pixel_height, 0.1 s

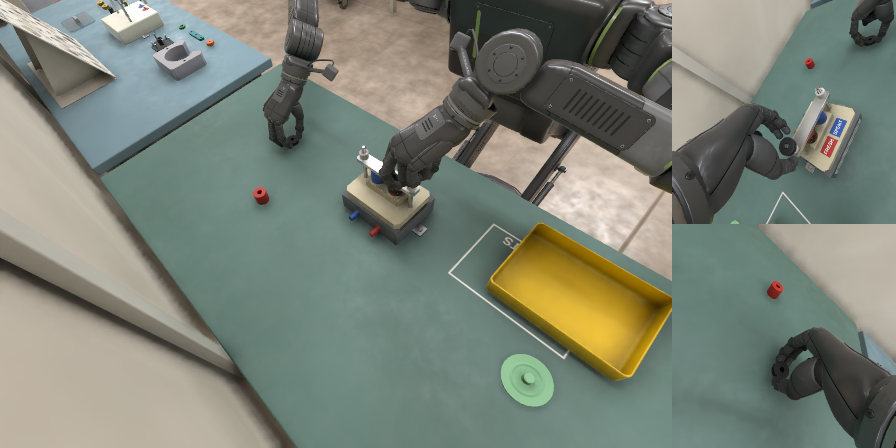R -186 590 657, 0 100 0, -72 0 -69, 22, tips 15 28 125, 24 64 125, 7 65 125, -11 43 56, -22 42 51. L 72 462 393, 0 100 0, 98 0 18, 37, tips 15 -21 124, 24 -73 125, 6 -73 125, -10 -40 66, -21 -39 60. Base. Camera 606, -11 83 55, 99 13 0

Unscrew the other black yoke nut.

R291138015500500500485t502522493i499491497m499487495r500500500l501500500 L412176143500500500490t500494500i500505500m500504500r500500500l501500500 B500500500
